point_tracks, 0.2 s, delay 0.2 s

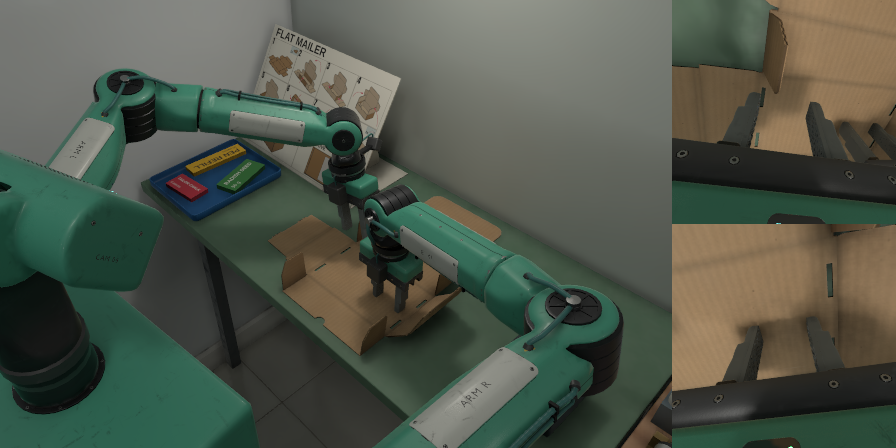R 98 136 1088, 3 76 65, 68 46 -57, 44. L 41 7 1168, 14 83 53, 67 31 -67, 46. Base. Camera 826, -3 -76 -65
0: (390.0, 249.3, 1.009)
1: (375.5, 287.2, 1.106)
2: (400.9, 305.7, 1.070)
10: (347.6, 173.4, 1.104)
11: (367.3, 231.8, 1.146)
12: (344.3, 221.2, 1.190)
base: (0.000, 0.000, 0.000)

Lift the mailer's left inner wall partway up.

0: (390.3, 254.8, 1.017)
1: (375.6, 291.9, 1.114)
2: (400.7, 310.5, 1.078)
10: (307.9, 168.2, 1.133)
11: (326.0, 224.9, 1.181)
12: (304.8, 213.2, 1.223)
